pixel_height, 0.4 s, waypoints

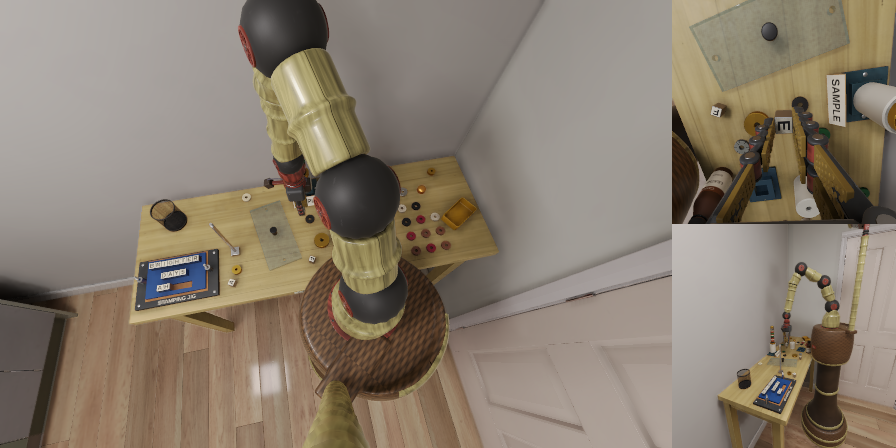R -122 898 494, 2 100 1, -9 -1 100, 21. Camera 1071, 0 90 43, 100 0 0

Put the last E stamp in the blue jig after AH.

R264231184499496501492
